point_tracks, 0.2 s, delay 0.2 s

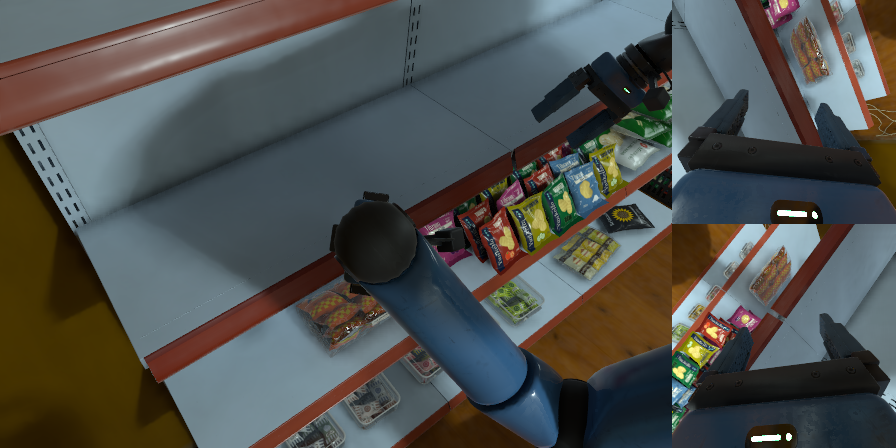R 374 -164 830, -61 54 58, -79 -34 -51, 94. L 43 27 677, 3 5 100, -14 99 -4, 94. Camera 1047, -1 -68 -73
0: (626.3, 74.0, 0.760)
1: (576.5, 139.5, 0.859)
2: (538.3, 109.5, 0.801)
10: (370.0, 242.1, 0.558)
11: (360.7, 284.5, 0.675)
12: (372.5, 201.9, 0.680)

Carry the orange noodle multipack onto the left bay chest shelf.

0: (643.2, 84.8, 0.749)
1: (589.7, 152.0, 0.843)
2: (552.3, 117.2, 0.788)
10: (384.9, 269.8, 0.549)
11: (379.0, 305.5, 0.668)
12: (382.6, 221.0, 0.670)
